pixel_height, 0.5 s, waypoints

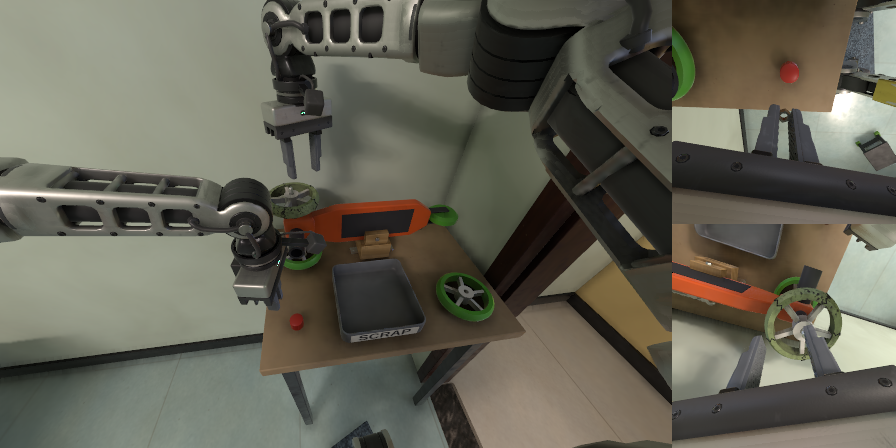R -64 203 414, 0 100 0, -79 0 -61, 44. L -113 376 229, 0 100 0, -5 0 -100, 12. Base. Head -11 40. Camera 468, 0 64 76, 100 0 0

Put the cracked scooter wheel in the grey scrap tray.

R287167264500500500500 L277311057500504500488 B500500500
